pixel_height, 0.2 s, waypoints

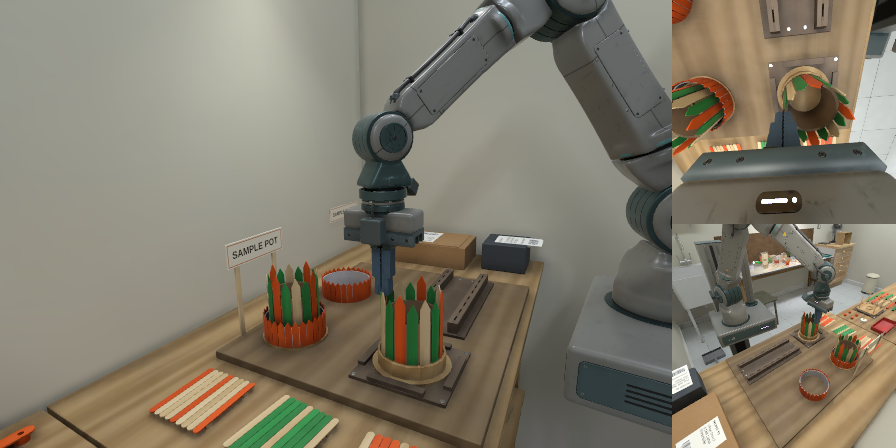R 66 223 563, 0 100 0, 85 0 -52, 1. Camera 363, -1 21 98, 100 4 0

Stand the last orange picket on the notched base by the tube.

R383285140500500500517
